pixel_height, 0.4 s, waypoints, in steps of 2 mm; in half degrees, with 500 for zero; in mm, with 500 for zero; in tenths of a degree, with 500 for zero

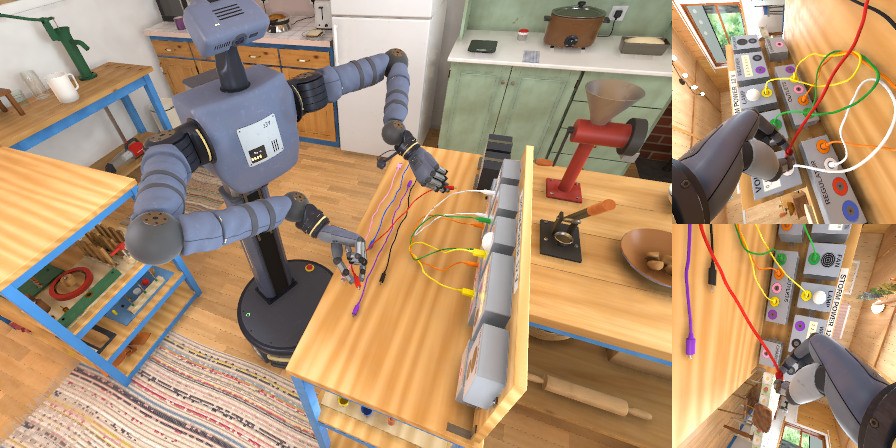R 1 656 485, 20 57 -80, 97 -1 23, 2, tips 14 35 124, 16 58 126, 7 45 64, -10 43 57, -22 42 51. L 278 655 797, 82 57 -7, 8 1 100, 2, tips 14 -34 124, 16 -57 125, 7 -45 63, -10 -43 56, -22 -42 51. Base. Camera 1691, -5 70 71, 100 7 0

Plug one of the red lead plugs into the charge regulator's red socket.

R355275518500500500498t501508497i501492497m500500500r500500499l500500500 L444186518500500500498t501493498i501507498m500500501r500500500l500501500 B505500522
